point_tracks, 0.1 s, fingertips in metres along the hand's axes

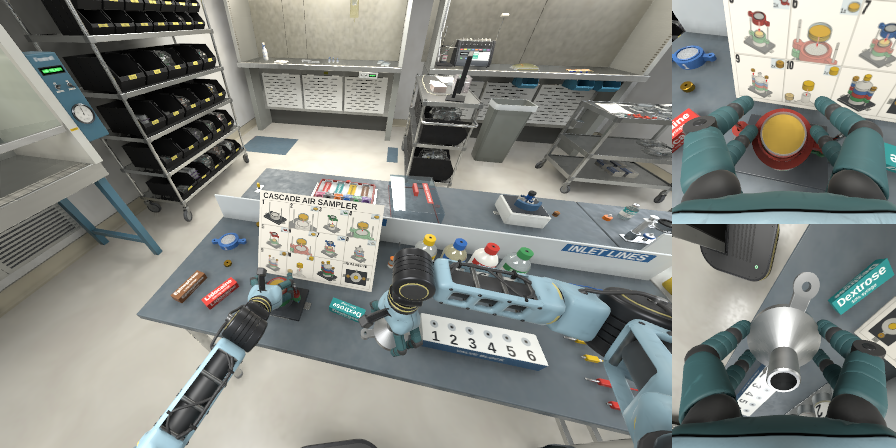R 129 248 525, 0 74 67, -40 -62 68, 65, tips 19 -41 131, 19 41 131, -19 40 131, -19 -40 131. L -181 172 682, 3 -20 98, 100 2 -2, 63, tips 19 39 131, 19 -39 131, -19 -39 131, -19 39 131. Base. Camera 699, 0 -74 -67
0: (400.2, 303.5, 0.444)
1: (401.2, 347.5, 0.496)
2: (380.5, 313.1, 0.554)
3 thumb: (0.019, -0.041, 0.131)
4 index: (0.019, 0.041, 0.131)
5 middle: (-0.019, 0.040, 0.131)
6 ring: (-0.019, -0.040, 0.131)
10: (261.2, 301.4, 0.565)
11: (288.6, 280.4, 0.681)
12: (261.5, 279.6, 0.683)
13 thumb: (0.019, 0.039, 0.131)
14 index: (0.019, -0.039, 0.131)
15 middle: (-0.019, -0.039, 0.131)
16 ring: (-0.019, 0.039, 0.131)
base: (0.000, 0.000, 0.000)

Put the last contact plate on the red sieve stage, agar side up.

0: (400.2, 303.4, 0.444)
1: (399.2, 344.1, 0.501)
2: (382.2, 315.8, 0.549)
3 thumb: (0.018, -0.024, 0.129)
4 index: (0.020, 0.014, 0.126)
5 middle: (-0.018, 0.013, 0.126)
6 ring: (-0.018, -0.013, 0.126)
10: (260.3, 302.6, 0.559)
11: (288.2, 281.2, 0.675)
12: (260.8, 280.3, 0.677)
13 thumb: (0.019, 0.040, 0.131)
